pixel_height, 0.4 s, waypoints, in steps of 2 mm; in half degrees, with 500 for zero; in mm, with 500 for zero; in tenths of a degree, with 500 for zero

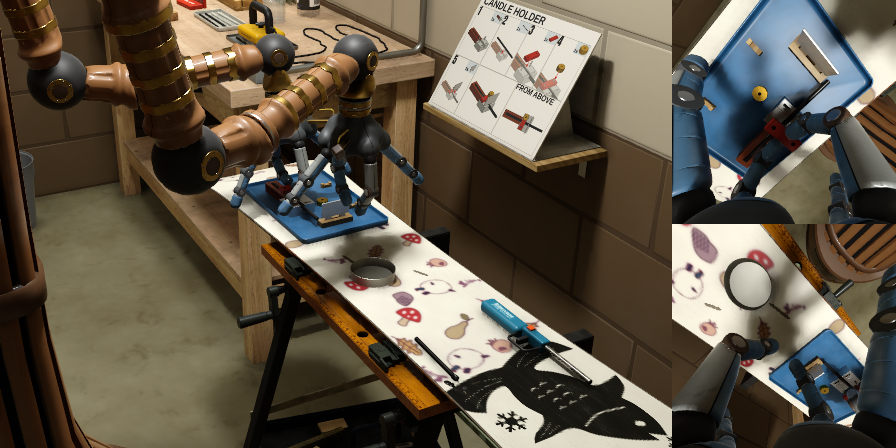R 36 765 1633, 0 100 0, -49 0 87, 28, tips 0 -24 179, 146 0 158, 0 24 179, -146 0 158. L -87 814 1807, 11 99 -5, 49 -10 -87, 14, tips 0 16 163, 129 0 170, 0 -17 163, -129 0 170. Base. Camera 1654, 0 44 90, 100 0 0

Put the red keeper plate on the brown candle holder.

R352201445500500500501t500500499i499500500m500500500r500500500 L293189418499499501486t500498498i500500500m500503498r500500500 B500500500
